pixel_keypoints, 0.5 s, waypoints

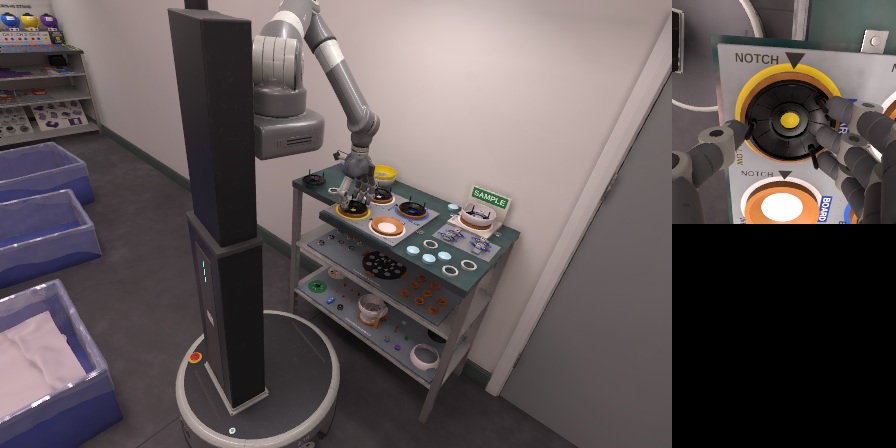R 62 -85 1316, -9 84 53, 65 -35 67, 66, tips 0 -48 176, 30 46 178, 0 42 178, -30 46 178. Base. Camera 674, 9 -84 -53

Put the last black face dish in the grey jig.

R517400501504454496522441505t500493500i500505500m500510500r500505500 B500500500
